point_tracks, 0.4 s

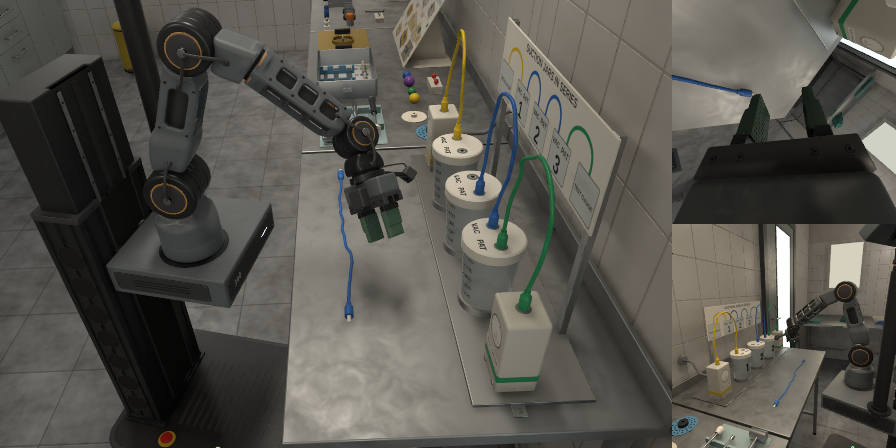R 93 16 1026, 30 95 1, 65 -19 -74, 42. Base. Camera 795, -5 -79 -61
0: (364.9, 171.3, 1.025)
1: (372.2, 234.3, 1.049)
2: (395.4, 228.4, 1.003)
base: (0.000, 0.000, 0.000)

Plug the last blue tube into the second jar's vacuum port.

0: (354.5, 185.9, 1.036)
1: (353.7, 249.9, 1.044)
2: (381.6, 243.8, 1.011)
